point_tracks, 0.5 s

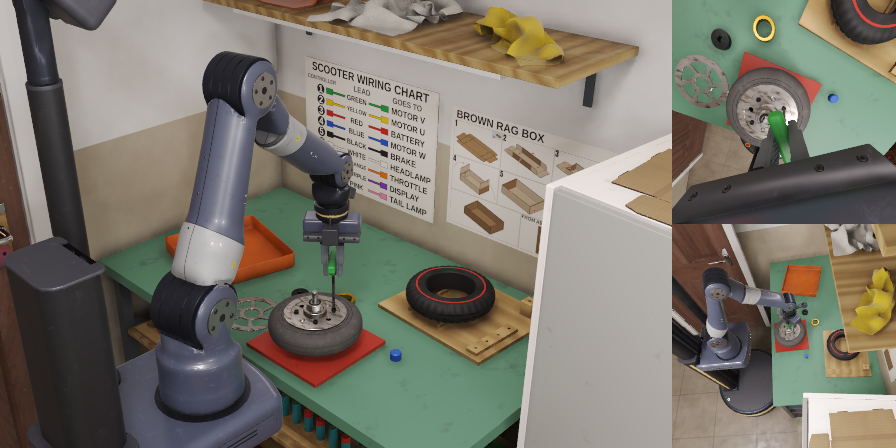R -6 91 1738, 1 89 46, 99 3 -10, 15. Base. Camera 1060, -1 -89 -45
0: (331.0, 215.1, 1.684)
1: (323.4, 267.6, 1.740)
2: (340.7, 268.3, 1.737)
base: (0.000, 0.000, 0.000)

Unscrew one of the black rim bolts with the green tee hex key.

0: (330.9, 214.9, 1.685)
1: (330.4, 265.5, 1.748)
2: (333.2, 270.2, 1.731)
